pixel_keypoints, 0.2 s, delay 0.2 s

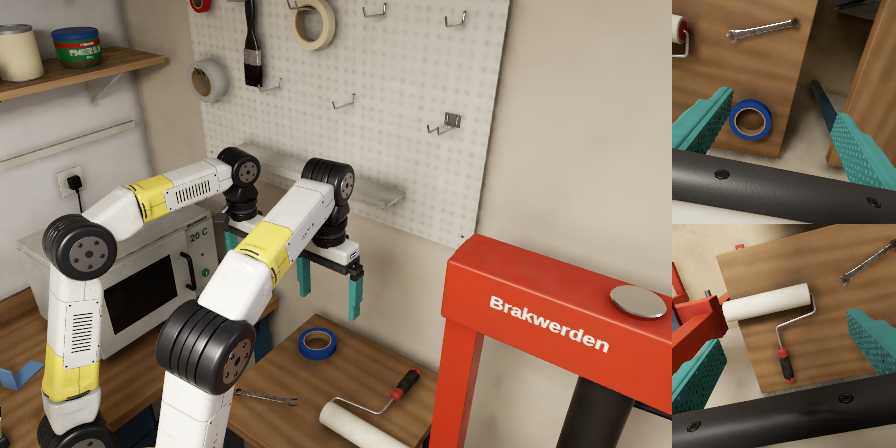R -14 151 1045, 0 86 50, -80 -30 51, 110. L -208 101 1265, 1 86 52, -80 -31 52, 90. Camera 1100, 0 -86 -51

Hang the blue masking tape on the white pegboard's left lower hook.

R492537499 L436538552430585549455604560
